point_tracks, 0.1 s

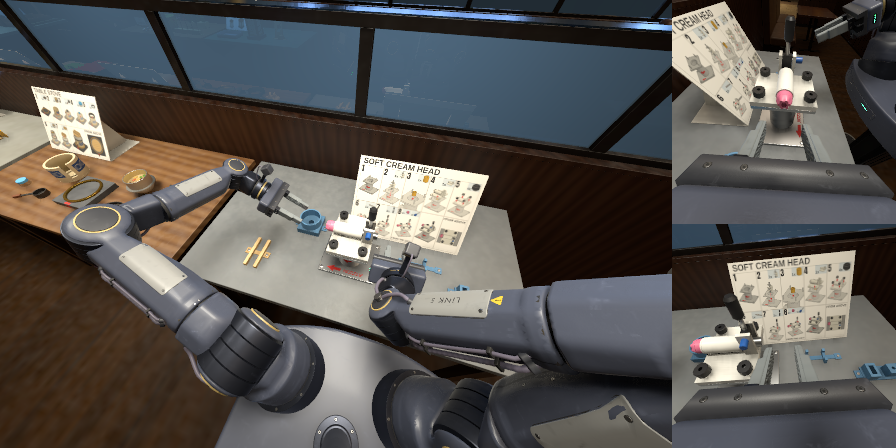R 153 73 570, 25 -35 90, 96 22 -18, 30. L -109 -35 704, 83 49 25, -28 76 -58, 50. Base. Camera 743, 0 -61 -79
0: (395.1, 279.0, 0.462)
1: (385.5, 249.3, 0.574)
2: (405.2, 254.1, 0.566)
10: (265.4, 191.8, 0.675)
11: (296.0, 220.3, 0.684)
12: (304.2, 204.0, 0.725)
base: (0.000, 0.000, 0.000)

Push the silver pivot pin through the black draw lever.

0: (395.2, 278.9, 0.462)
1: (385.6, 249.3, 0.574)
2: (405.3, 254.0, 0.566)
10: (261.8, 188.3, 0.669)
11: (292.6, 217.2, 0.678)
12: (301.1, 201.0, 0.719)
